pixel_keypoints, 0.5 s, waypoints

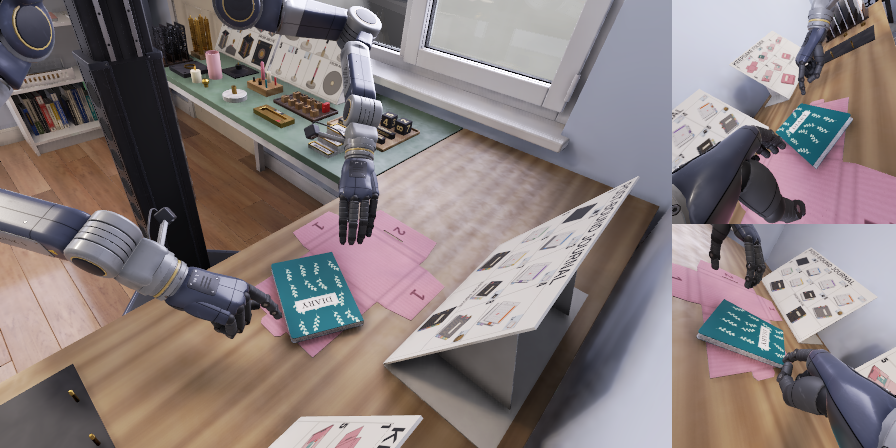R -160 164 618, 11 76 64, 99 -8 -8, 0, tips 33 78 94, 29 110 121, 6 40 64, -10 38 59, -22 38 55. L 22 5 778, -6 88 46, 4 -46 89, 77, tips 15 -3 124, 21 -94 125, 4 -95 125, -12 -95 121, -28 -91 108. Base. Camera 1324, 5 -76 -64

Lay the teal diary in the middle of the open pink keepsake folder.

R360560573390629564400625563t500500501i500500500m500500501r500499500l501499500 L522470424517552391518570430t500478500i500523500m500523500r500524500l500523501 B500500500
